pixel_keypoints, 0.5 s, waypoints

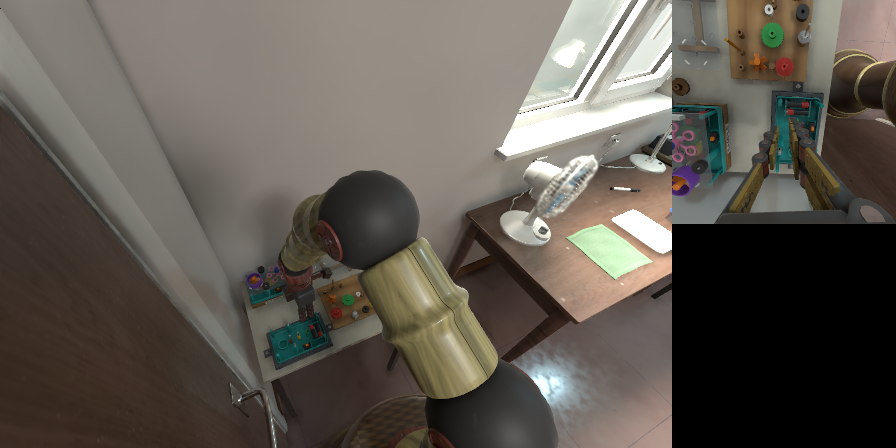R -98 273 910, 0 68 74, 48 65 -59, 16. Camera 976, 0 -67 -74

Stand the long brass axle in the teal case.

R493546620491571608497583610
